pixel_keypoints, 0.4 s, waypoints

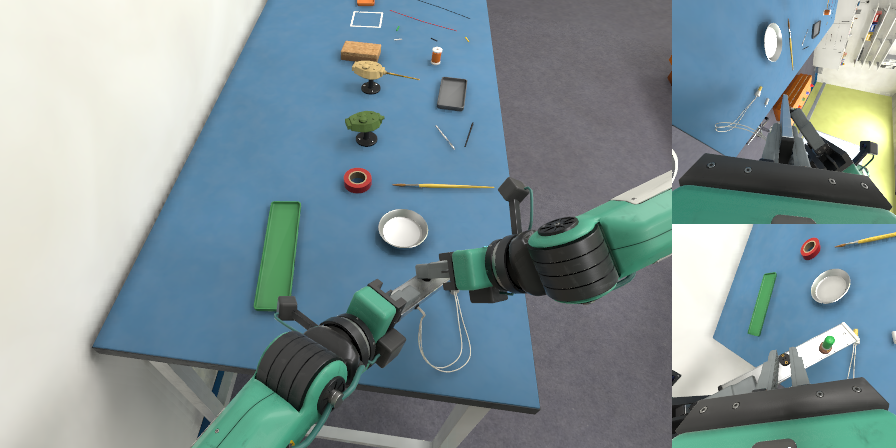R 138 67 636, -54 14 83, 83 -5 55, 16. L 97 105 600, 63 -24 73, 29 -81 -52, 12. Camera 727, -3 -61 -79

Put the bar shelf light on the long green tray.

R662560500588568507598566493 L517667500579587485561636514
